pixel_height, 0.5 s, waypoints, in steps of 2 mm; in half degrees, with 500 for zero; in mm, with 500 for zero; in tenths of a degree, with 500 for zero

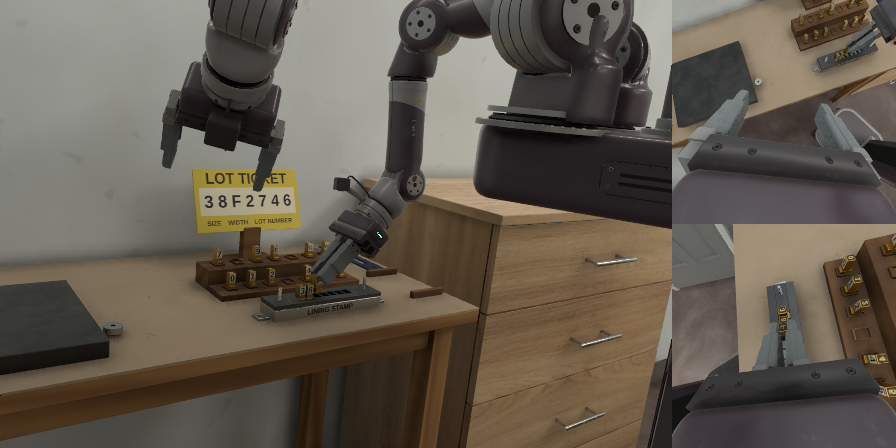R 6 301 1001, -58 71 -40, -57 0 82, 12. L -131 91 696, -23 73 64, 97 19 14, 94. Base. Camera 1147, 2 21 98, 100 -10 0

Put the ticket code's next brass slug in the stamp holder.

R321281415500500500488 L215164528500500500500 B500500500
